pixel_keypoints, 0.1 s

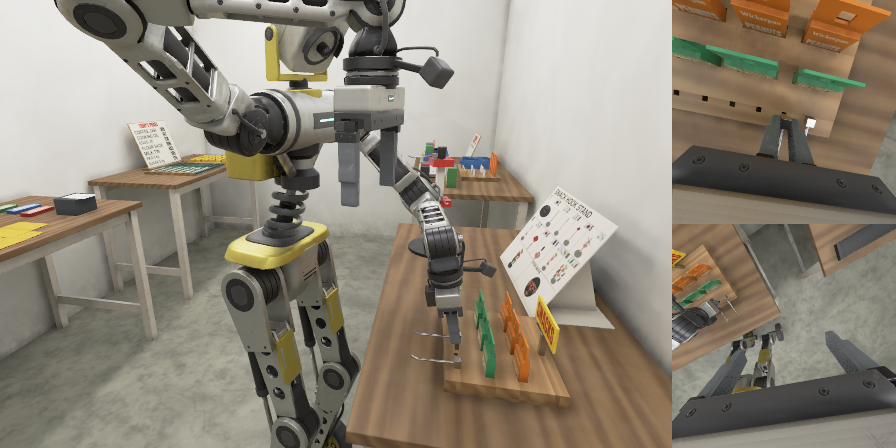R 44 -49 510, 1 95 31, -46 28 -84, 110. L 249 232 833, 21 94 26, -23 30 -92, 13. Base. Camera 1277, -1 -95 -31

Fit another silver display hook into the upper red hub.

R535294500 L608562528616641536616634521 B500500500
